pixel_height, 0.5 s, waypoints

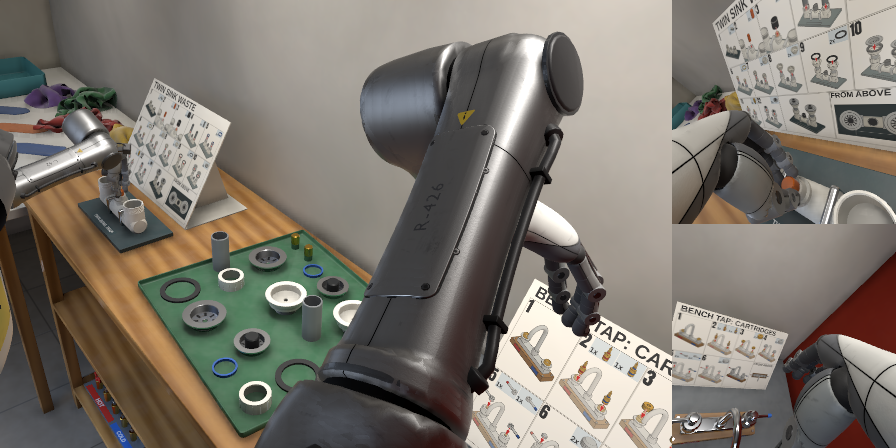R 176 354 446, 0 100 0, 99 0 14, 104, tips 9 -10 133, 25 112 135, 7 113 135, -11 113 131. L -515 745 1372, 0 100 0, 1 0 -100, 10, tips 16 -35 134, 26 -62 135, 7 -62 135, -11 -47 60. Base. Camera 843, 3 51 86, 100 -5 0

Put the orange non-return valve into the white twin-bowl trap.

R504309489500500500500 L119188097500500500505t500503500i500496500m500496500r500501500 B500500500
